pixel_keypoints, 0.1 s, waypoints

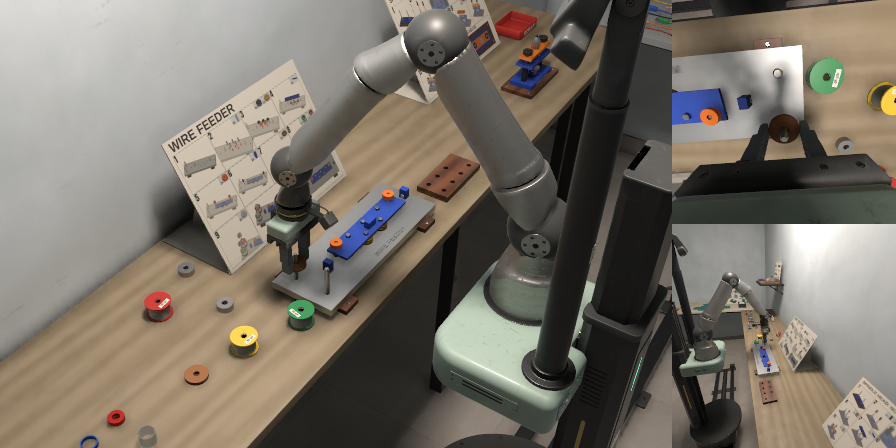R -79 71 1700, 0 78 63, -57 52 -64, 43. Base. Camera 1201, 0 -78 -63

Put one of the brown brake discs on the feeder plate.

R458502513467561510451583515 B500500500
